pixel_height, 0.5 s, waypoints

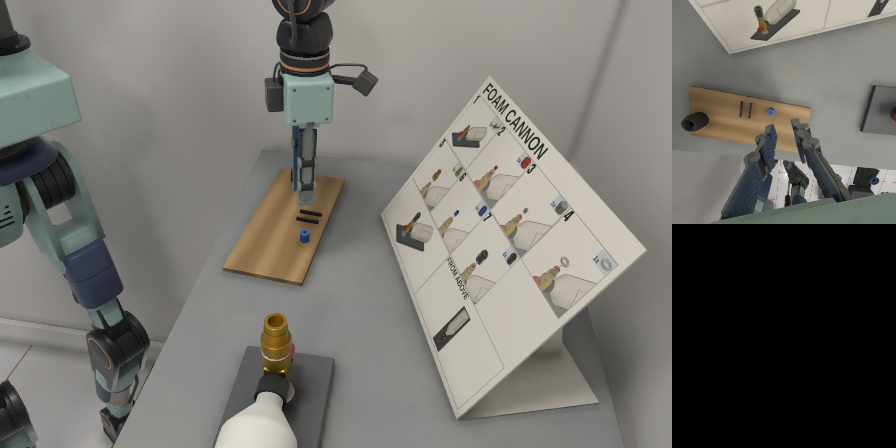R -28 477 704, 0 100 0, 22 0 -98, 27. Camera 620, 3 61 79, 100 -4 0

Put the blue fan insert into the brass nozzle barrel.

R305203084500489500500
